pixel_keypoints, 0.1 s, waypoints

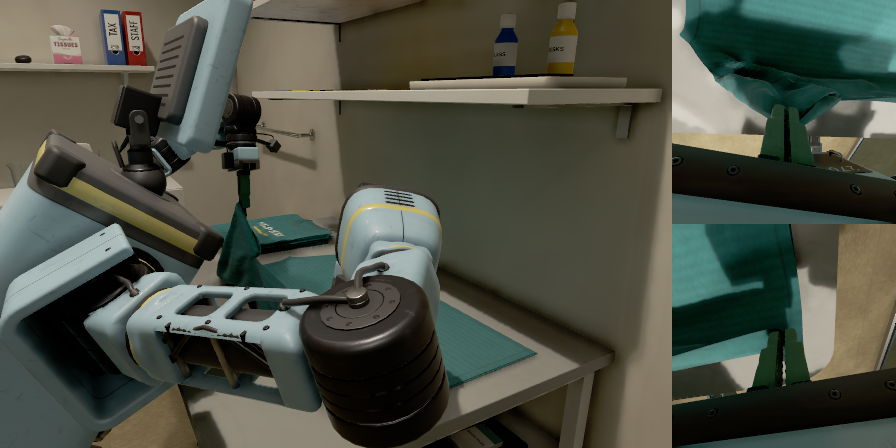R 28 183 668, -16 97 18, 51 23 -83, 5. L -209 -49 1067, 3 100 7, 43 5 -90, 3. Base. Camera 1236, 0 -96 -27

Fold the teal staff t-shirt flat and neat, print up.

R536571500519684501526694507 L411391507416470504413470510 B499500500
